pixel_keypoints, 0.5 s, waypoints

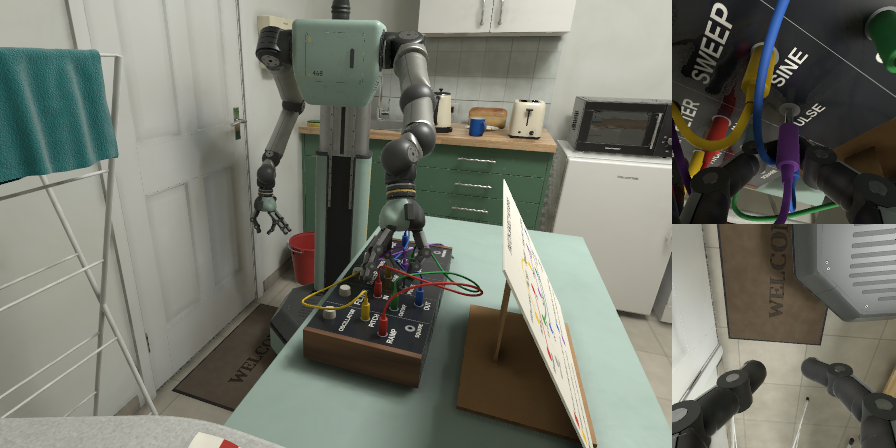R -300 25 1709, -9 96 26, 97 14 -18, 25, tips 0 -22 145, 23 102 129, 0 20 147, -23 102 129. L 136 97 814, 3 99 -11, 99 -1 15, 0, tips 0 11 143, 23 -79 145, 0 -1 143, -23 -80 145. Base. Camera 1281, 1 -93 -36

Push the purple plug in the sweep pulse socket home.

R429466501422505501434509500t500500500i500500500m500500500r500500500 L563475502578563506554565501t500512502i500476485m500475505r500477485 B500500500
